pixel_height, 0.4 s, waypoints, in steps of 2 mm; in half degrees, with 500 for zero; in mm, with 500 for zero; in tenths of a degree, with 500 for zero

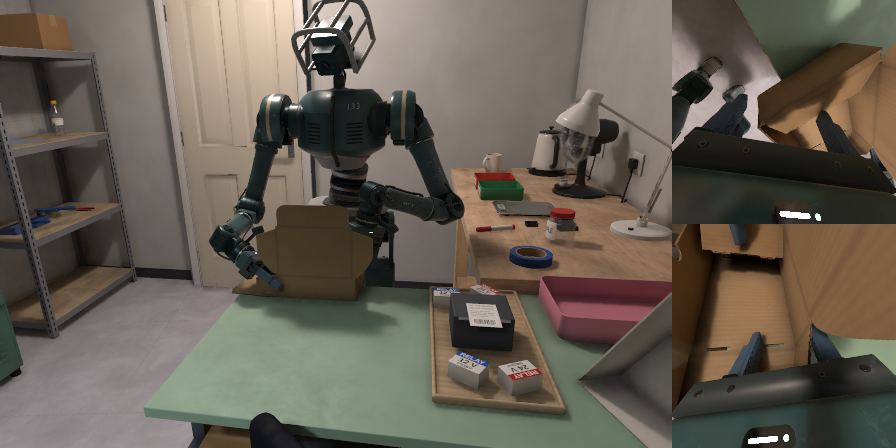R -166 524 1102, 78 52 -35, -18 -36 -92, 61. L 41 503 1158, -24 96 -12, -76 -27 -59, 97. Base. Camera 1393, -1 31 95, 100 3 0

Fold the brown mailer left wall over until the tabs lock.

R280286430501500502501 L357268446497558499480 B500499500
